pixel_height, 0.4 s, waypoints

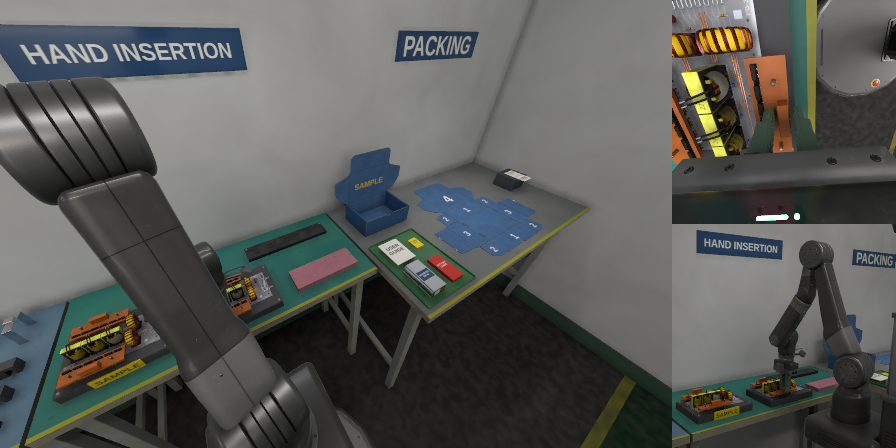R -316 635 380, 0 100 0, 52 0 -86, 21. Base. Camera 701, 0 62 79, 100 0 0

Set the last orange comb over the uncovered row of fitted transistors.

R225310082500500500498 B500500500
